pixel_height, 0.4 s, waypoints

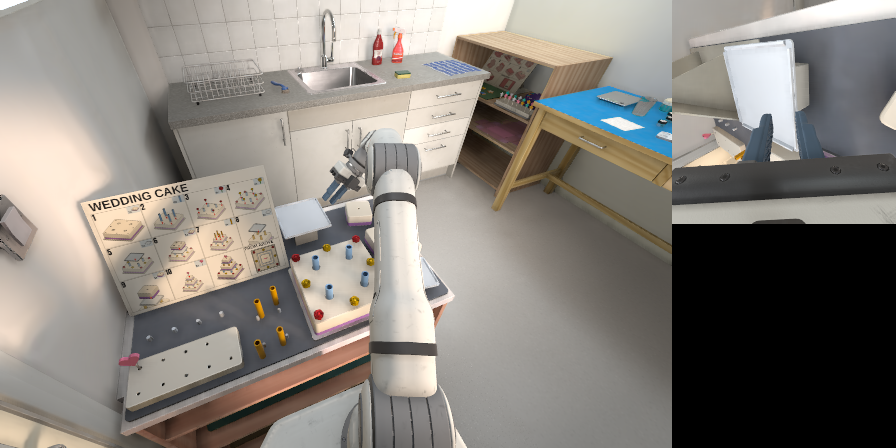R -21 601 755, -63 73 -26, 68 68 28, 24. Base. Camera 744, 0 69 72, 100 0 0

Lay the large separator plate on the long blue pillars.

R330204115484500540500
